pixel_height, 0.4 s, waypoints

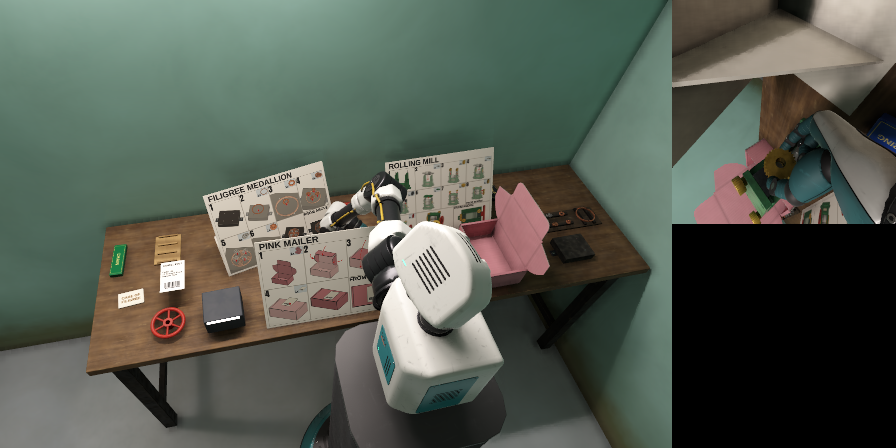R 239 1202 895, 96 -22 -16, 11 86 -49, 22, tips 15 20 124, 15 71 126, 7 45 63, -11 43 56, -22 42 51. Base. Camera 1319, 3 77 63, 100 -3 0

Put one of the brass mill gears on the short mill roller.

R396244117500500500485t501516497i501484497m500500500r500500500l500500500 B500500500
